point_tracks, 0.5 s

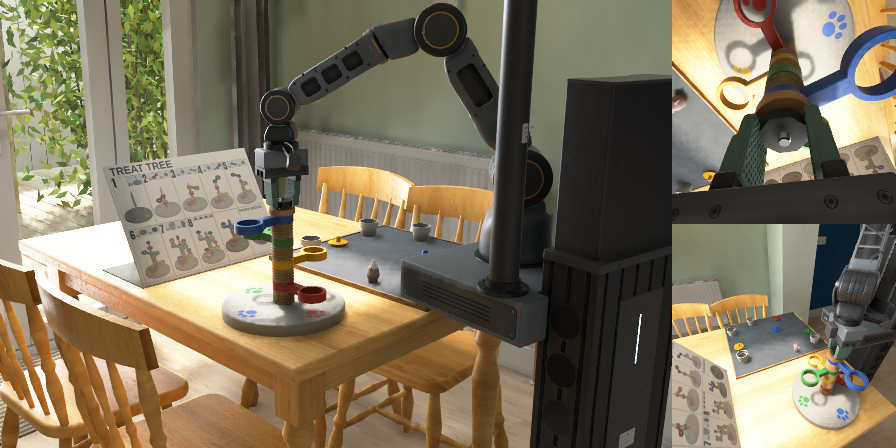R -109 -50 1543, 0 97 25, -88 12 -46, 35. Base. Camera 592, 0 -97 -25
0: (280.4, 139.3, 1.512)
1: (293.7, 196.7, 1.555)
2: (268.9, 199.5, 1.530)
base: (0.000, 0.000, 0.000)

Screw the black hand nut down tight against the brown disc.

0: (279.4, 139.4, 1.512)
1: (289.7, 199.5, 1.532)
2: (271.4, 196.9, 1.555)
